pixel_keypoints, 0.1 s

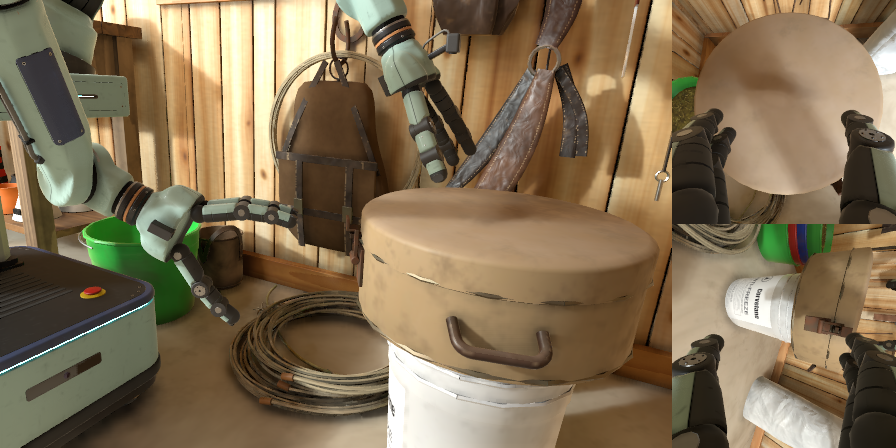R -121 62 687, 86 48 18, 51 -83 -23, 152, tips 0 -92 177, 15 91 177, -15 90 178. L 169 -101 686, 44 89 9, -41 29 -87, 152, tips 0 89 178, 15 -91 178, -15 -81 182. Camera 693, 4 -96 -28

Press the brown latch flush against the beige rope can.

R319494493368620493420479493t500500500i500500500m500500500 L559249501578369499605350504t500503499m500491497
